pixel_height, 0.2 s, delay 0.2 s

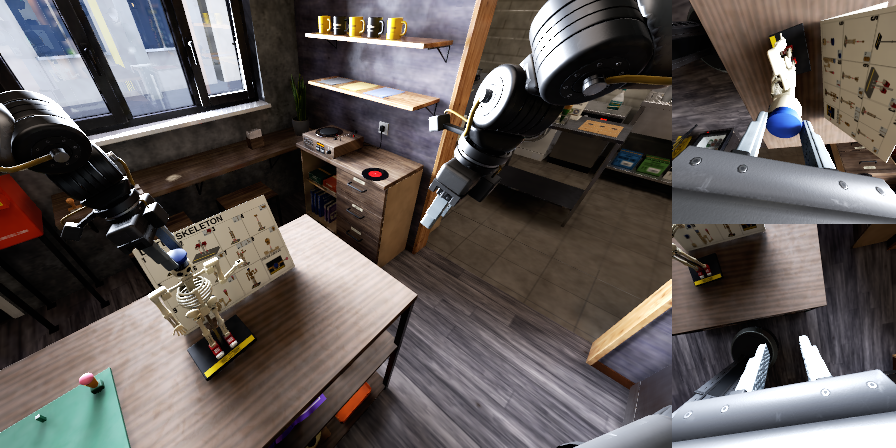R 181 290 384, -19 97 19, 71 0 71, 41. L -339 397 387, 25 97 6, -28 1 96, 44. Base. Camera 789, 0 63 78, 100 0 0

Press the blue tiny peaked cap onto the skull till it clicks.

R435213499 L174259378499500500490
